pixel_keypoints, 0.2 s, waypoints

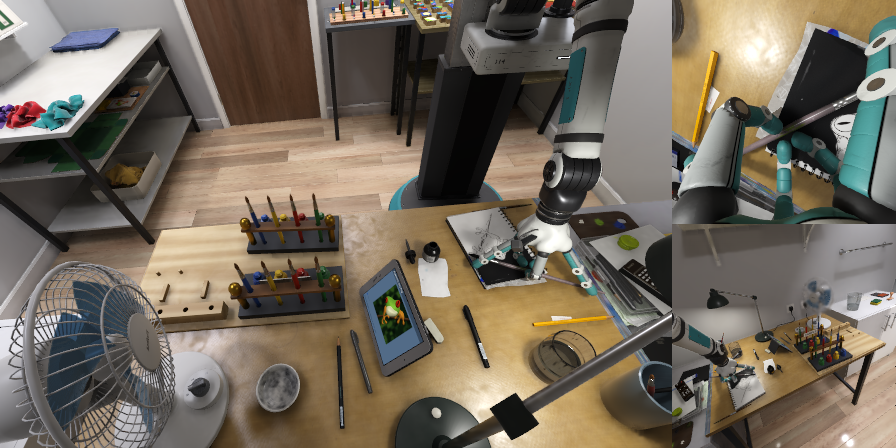R 445 108 720, 4 82 58, 40 -54 74, 18, tips 0 -16 132, 112 -36 129, 10 14 133, -10 14 132, -113 -37 129. Base. Camera 668, -7 -65 -76

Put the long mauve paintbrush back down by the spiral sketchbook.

R709504493691576490690557497t500500500i500500499m500501500r500501501l500500500 B500500500
